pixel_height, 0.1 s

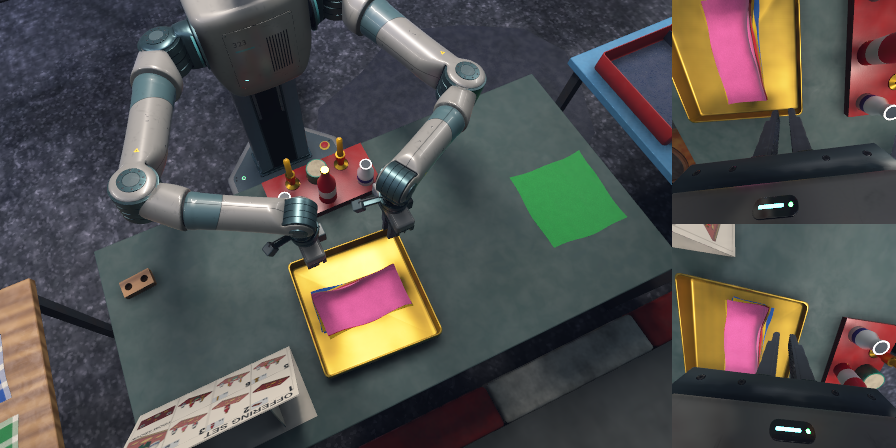R -111 1112 388, 1 100 0, -41 0 91, 17. L 90 1111 464, 1 100 0, -41 0 91, 17. Base. Camera 1274, -4 92 40, 100 4 0

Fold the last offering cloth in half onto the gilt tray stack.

R312257162500500500500 L389229163500500500500 B500528500
